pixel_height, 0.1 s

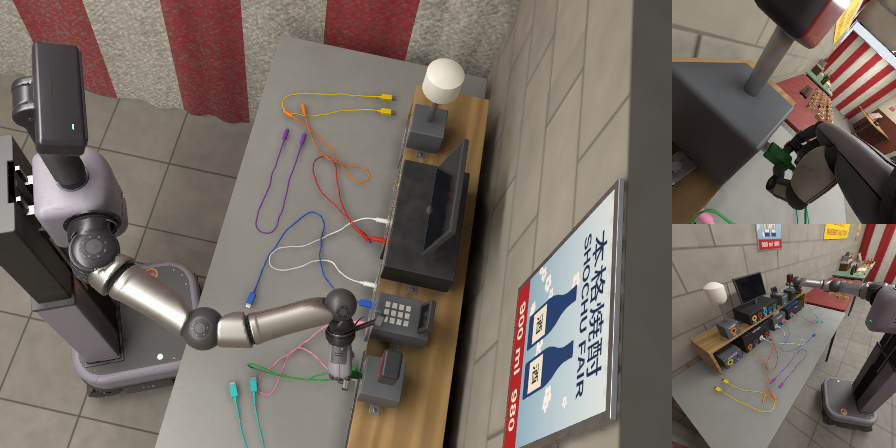R 139 1593 356, 18 98 -11, -16 -8 -98, 4, tips 14 27 89, 15 49 92, 5 38 52, -9 37 47. Base. Camera 1816, 6 91 42, 100 -7 0

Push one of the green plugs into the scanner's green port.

R348375223500499500496t505526483i507475478m500500500r500500500 B500500500
